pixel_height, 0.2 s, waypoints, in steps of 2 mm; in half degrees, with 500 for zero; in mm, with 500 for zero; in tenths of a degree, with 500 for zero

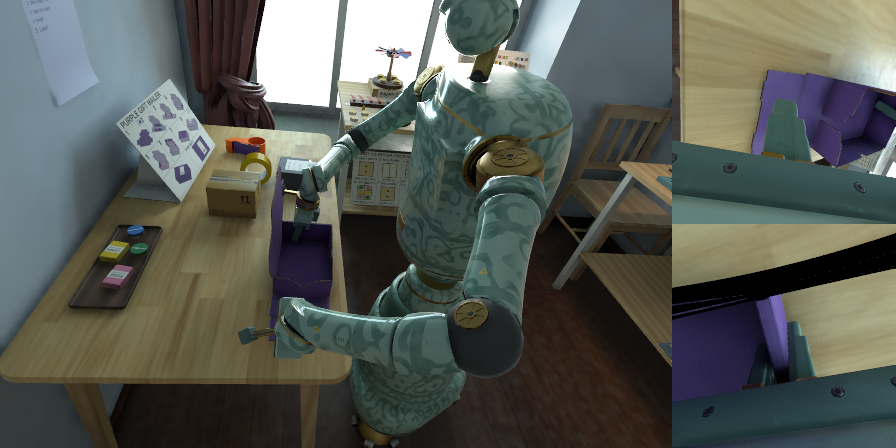R -45 755 897, -22 98 0, -2 0 100, 9. L -46 693 502, -23 81 54, -2 -56 83, 0. Base. Camera 1516, 7 61 79, 99 -11 0

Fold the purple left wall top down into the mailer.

R294234380490500501491 L281326412500501500500 B500500500
